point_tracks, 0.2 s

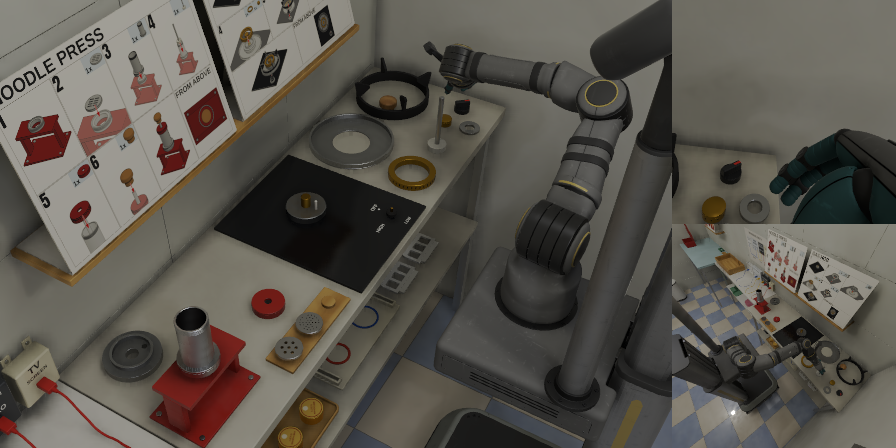R 272 -310 1783, -28 33 90, 83 -39 41, 27, tips 13 19 104, 18 59 106, 4 59 105. Base. Camera 1186, 0 -73 -69
0: (478.3, 58.8, 1.675)
1: (446.6, 89.7, 1.773)
2: (462.6, 83.0, 1.793)
3: (0.013, 0.019, 0.104)
4: (0.018, 0.059, 0.106)
5: (0.004, 0.059, 0.105)
base: (0.000, 0.000, 0.000)

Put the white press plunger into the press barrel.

0: (474.3, 64.0, 1.685)
1: (442.3, 93.8, 1.783)
2: (458.1, 87.3, 1.803)
3: (0.012, 0.019, 0.104)
4: (0.018, 0.058, 0.105)
